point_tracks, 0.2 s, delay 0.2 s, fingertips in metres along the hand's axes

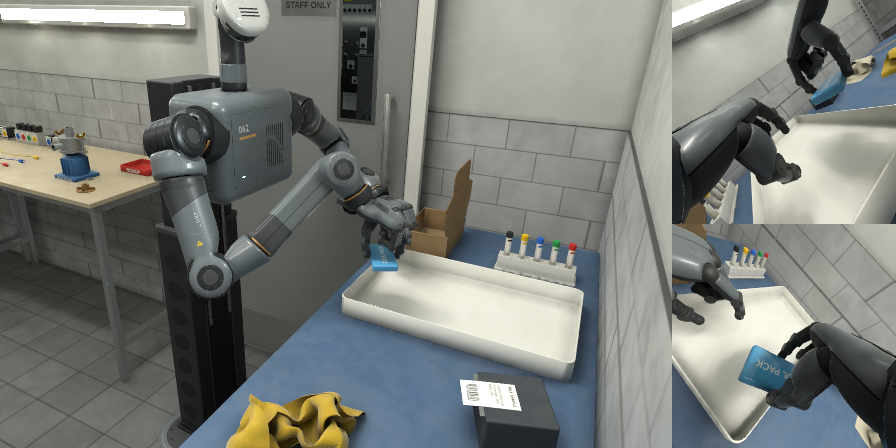R 108 66 1103, -2 92 39, 99 7 -12, 34, tips 16 10 124, 26 76 125, 6 45 63, -13 42 57. L 167 44 1238, 30 95 -12, -47 25 84, 33, tips 17 -12 124, 27 -80 125, 6 -44 75, -13 -40 66. Base. Camera 639, 2 -92 -38
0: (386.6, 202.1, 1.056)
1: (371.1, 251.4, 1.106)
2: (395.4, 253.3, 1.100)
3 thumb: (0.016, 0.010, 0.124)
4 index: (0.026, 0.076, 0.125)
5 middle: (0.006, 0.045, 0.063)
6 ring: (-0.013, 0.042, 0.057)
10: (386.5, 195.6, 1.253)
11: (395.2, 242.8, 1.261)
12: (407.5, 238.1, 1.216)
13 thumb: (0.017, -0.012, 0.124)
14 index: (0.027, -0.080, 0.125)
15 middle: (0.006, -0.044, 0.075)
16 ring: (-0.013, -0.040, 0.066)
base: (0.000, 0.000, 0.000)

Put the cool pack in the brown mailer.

0: (386.4, 201.6, 1.057)
1: (374.5, 251.1, 1.106)
2: (391.8, 252.5, 1.101)
3 thumb: (0.019, 0.030, 0.122)
4 index: (0.024, 0.057, 0.121)
5 middle: (0.006, 0.045, 0.064)
10: (386.2, 195.6, 1.254)
11: (395.0, 242.7, 1.261)
12: (407.2, 238.0, 1.217)
13 thumb: (0.016, -0.013, 0.124)
14 index: (0.026, -0.080, 0.125)
16 ring: (-0.013, -0.040, 0.067)
base: (-0.004, 0.000, 0.251)
